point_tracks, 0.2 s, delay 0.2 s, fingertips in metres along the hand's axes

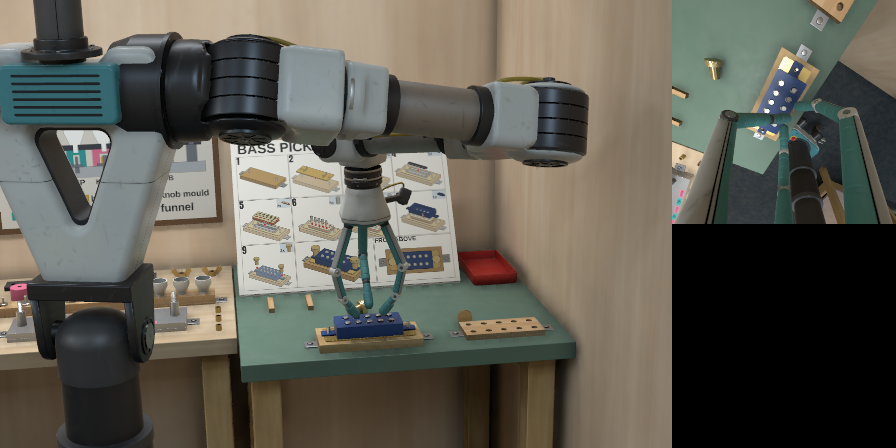R 53 134 1684, 5 96 28, 10 27 -96, 24, tips 0 6 189, 21 12 200, -22 13 200. Base. Camera 653, -3 -96 -27
0: (364.7, 234.6, 1.651)
1: (366.0, 300.8, 1.705)
2: (369.4, 310.2, 1.663)
3 thumb: (0.000, 0.006, 0.189)
4 index: (0.021, 0.012, 0.200)
5 middle: (-0.022, 0.013, 0.200)
base: (0.000, 0.000, 0.000)

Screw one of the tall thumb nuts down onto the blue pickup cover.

0: (376.6, 214.6, 1.702)
1: (372.1, 282.0, 1.748)
2: (365.5, 288.3, 1.703)
3 thumb: (0.000, 0.011, 0.188)
